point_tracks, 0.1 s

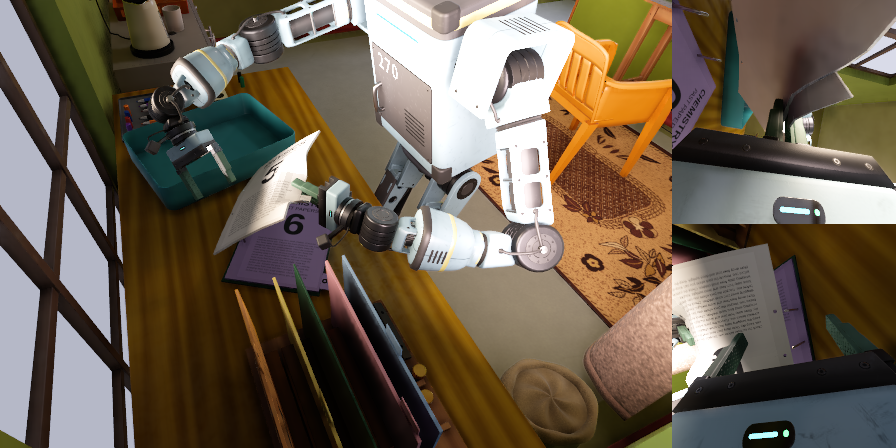R -293 -90 980, 45 87 22, -81 29 51, 110. L -83 -83 906, -81 -45 38, 3 -68 -73, 5. Base. Camera 813, 2 -68 -73
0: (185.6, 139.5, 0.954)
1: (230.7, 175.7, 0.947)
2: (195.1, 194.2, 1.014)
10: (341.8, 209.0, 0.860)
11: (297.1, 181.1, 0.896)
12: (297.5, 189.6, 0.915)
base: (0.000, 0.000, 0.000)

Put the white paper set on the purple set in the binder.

0: (185.6, 139.5, 0.954)
1: (230.6, 175.7, 0.947)
2: (195.0, 194.2, 1.014)
10: (336.1, 209.2, 0.865)
11: (291.6, 182.6, 0.902)
12: (292.0, 189.4, 0.917)
